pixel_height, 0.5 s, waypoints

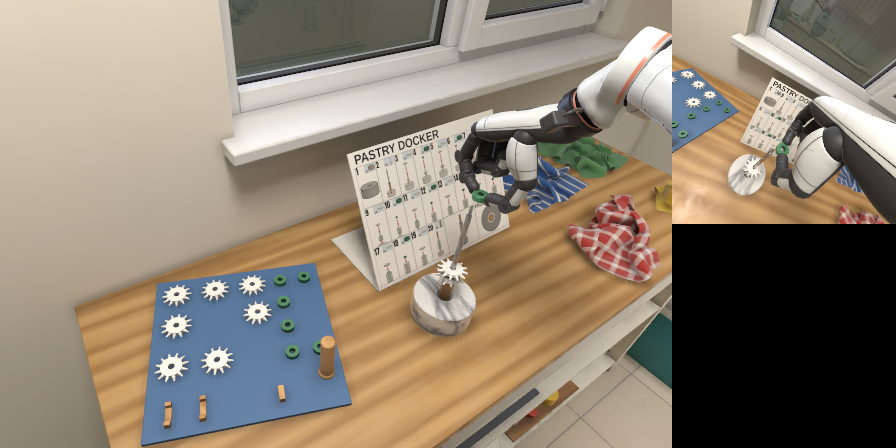R 259 435 585, -10 99 -5, -46 0 89, 9, tips 24 45 154, 25 86 157, 9 64 89, -15 61 79, -31 59 72. Base. Camera 725, 3 65 76, 100 -4 0

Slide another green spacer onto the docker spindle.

R470211265498500499491t501504499i501496498m500499501r500501500l501500500 B500500500
